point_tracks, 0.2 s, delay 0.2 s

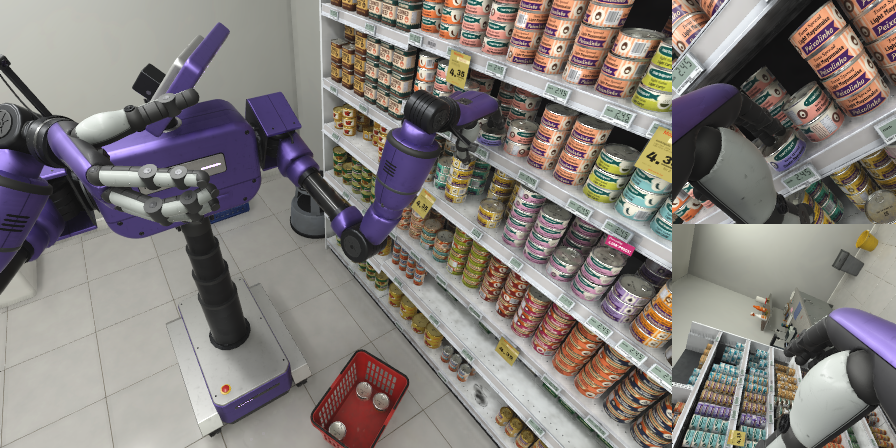R -233 -138 611, 96 -27 9, 28 81 -52, 168, tips 26 -18 216, 37 182 218, 7 183 219, -22 184 213, -49 181 180. L 444 -249 1179, 35 42 84, -66 74 -9, 127, tips 26 -20 218, 37 -176 220, 7 -171 221, -16 -58 117, -35 -60 106. Camera 1968, 0 -75 -66
0: (114.8, 156.5, 0.600)
1: (185.7, 99.9, 0.659)
2: (195.5, 181.0, 0.562)
3: (0.026, -0.018, 0.216)
4: (0.037, 0.182, 0.218)
5: (0.007, 0.183, 0.219)
6: (-0.022, 0.184, 0.213)
7: (-0.049, 0.181, 0.180)
10: (476.3, 117.9, 1.079)
11: (462.9, 160.2, 1.173)
12: (492.6, 126.1, 1.186)
13: (0.026, -0.020, 0.218)
14: (0.037, -0.176, 0.220)
15: (0.007, -0.171, 0.221)
16: (-0.016, -0.058, 0.117)
17: (-0.035, -0.060, 0.106)

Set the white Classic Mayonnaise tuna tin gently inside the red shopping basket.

0: (114.7, 156.4, 0.599)
1: (185.6, 99.8, 0.659)
2: (195.4, 180.9, 0.562)
10: (483.9, 111.8, 1.086)
11: (468.8, 155.5, 1.178)
12: (499.8, 120.5, 1.195)
14: (0.037, -0.182, 0.218)
15: (0.007, -0.181, 0.220)
16: (-0.016, -0.057, 0.118)
17: (-0.033, -0.060, 0.107)
